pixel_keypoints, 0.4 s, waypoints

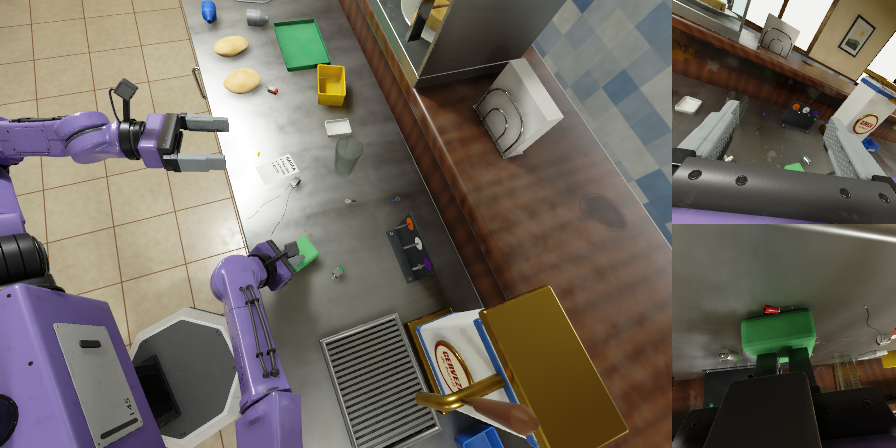R -95 75 761, 42 -12 90, -63 -75 19, 14. L -211 -149 583, 98 -2 21, 14 80 -58, 94. Base. Camera 773, 12 -34 -93

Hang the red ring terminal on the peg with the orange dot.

R429564499471568492448524506 L313374500 B500500500
